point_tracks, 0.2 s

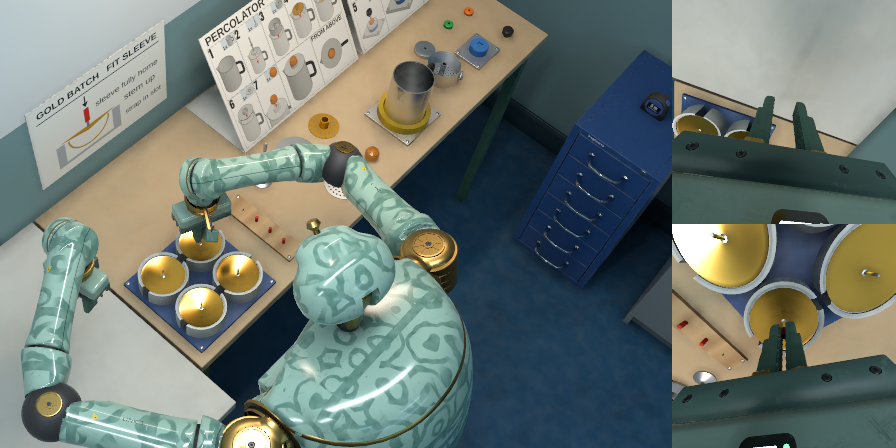R -283 23 1950, -14 53 84, -86 36 -37, 6. L -479 145 1753, -14 54 83, -86 -47 17, 24. Base. Camera 2559, 13 -53 -84
0: (201.0, 202.7, 1.849)
1: (205.5, 231.7, 1.955)
2: (194.1, 236.2, 1.945)
10: (74.2, 268.3, 1.654)
11: (70.4, 294.6, 1.757)
12: (89.8, 306.1, 1.750)
base: (0.000, 0.000, 0.000)

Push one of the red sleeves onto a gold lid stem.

0: (200.9, 203.3, 1.851)
1: (204.3, 232.7, 1.956)
2: (195.5, 236.2, 1.949)
10: (74.2, 268.3, 1.654)
11: (70.4, 294.6, 1.757)
12: (89.8, 306.2, 1.750)
